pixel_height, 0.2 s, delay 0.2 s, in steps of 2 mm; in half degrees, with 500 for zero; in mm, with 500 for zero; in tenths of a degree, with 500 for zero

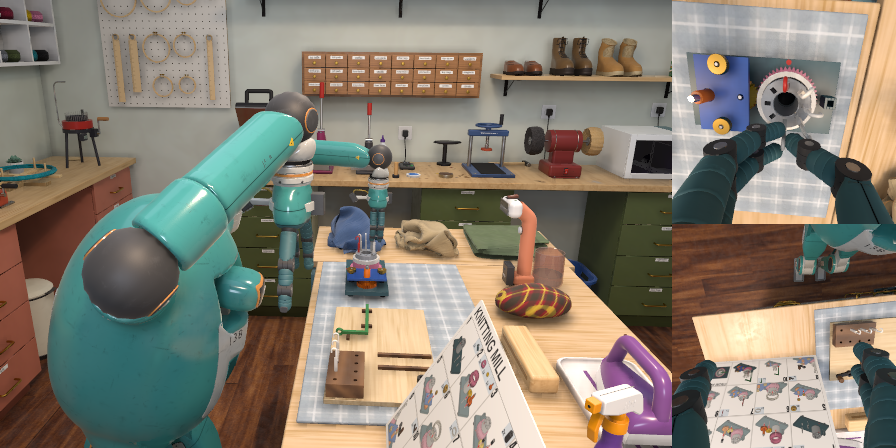R -59 322 741, 0 100 0, 9 0 100, 126, tips 0 -75 146, 12 74 147, -12 74 147. L 122 520 1520, -2 100 -3, 2 3 100, 0, tips 0 9 145, 12 -7 147, -12 -8 147. Base. Camera 1540, 0 30 95, 100 -1 0

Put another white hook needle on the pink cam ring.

R293278609 L375235510500500500504t500501500i500498500m500498500 B500500500
